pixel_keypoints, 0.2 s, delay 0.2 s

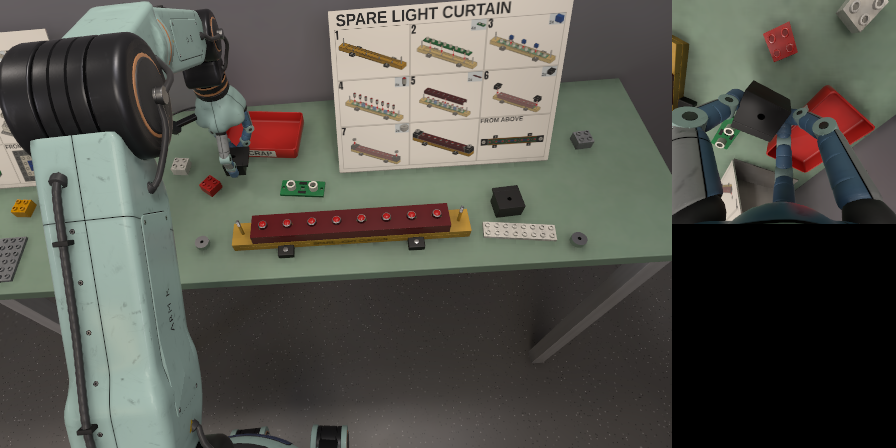R -199 -149 878, 7 53 85, -3 -85 53, 29, tips 0 -56 147, 5 3 147, -5 3 147. Base. Camera 722, -7 -52 -85

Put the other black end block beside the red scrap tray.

R386334526402414522404383525t500518499i481489486m518489486 B500500500
